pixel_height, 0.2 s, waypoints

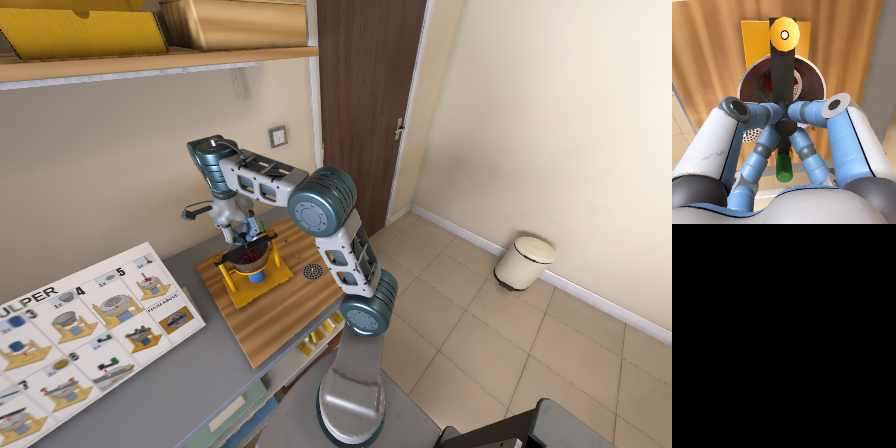R -278 464 479, -4 100 8, 11 -7 99, 19, tips 0 -16 158, 19 0 157, 0 21 157, -18 0 157. Base. Camera 701, 0 66 75, 100 0 0

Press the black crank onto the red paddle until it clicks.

R242236231500500500485t500506497i491503496m500485492r510503495
